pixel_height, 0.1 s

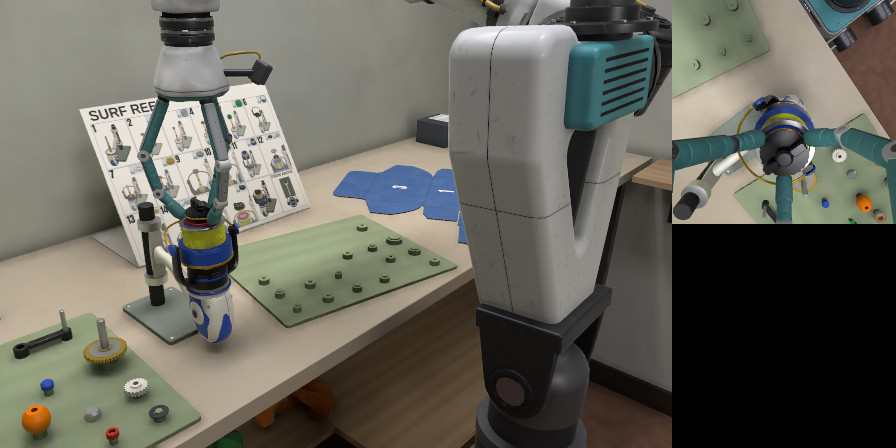R -169 281 703, -1 100 0, -35 0 -94, 38, tips 0 -25 199, 22 13 199, -22 13 199. Camera 486, 0 39 92, 100 -1 0

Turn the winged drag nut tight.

R201208205500516500485t500510497i486492496m513492496
